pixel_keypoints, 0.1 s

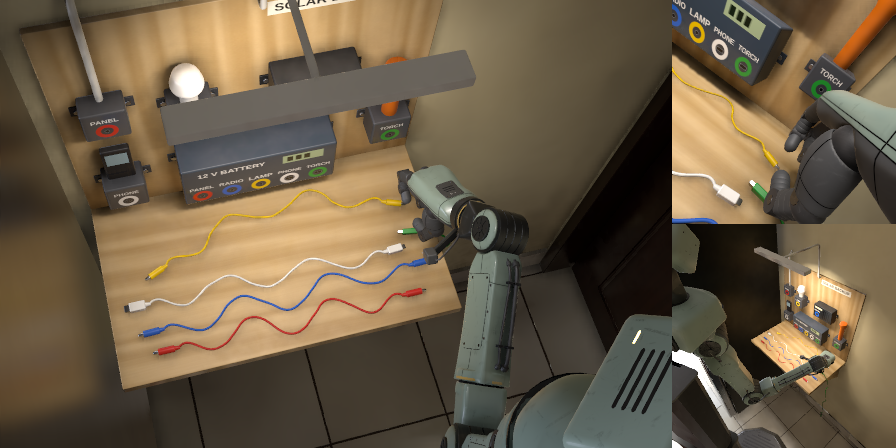R 136 -21 1606, -22 31 92, -38 -90 21, 15, tips 22 32 128, 23 81 131, 8 52 90, -13 49 80. Base. Camera 2405, 7 -43 -90

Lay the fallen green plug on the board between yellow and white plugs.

R609448507586501503581473505t500500500i500499500m500500500r500500500 B500500500
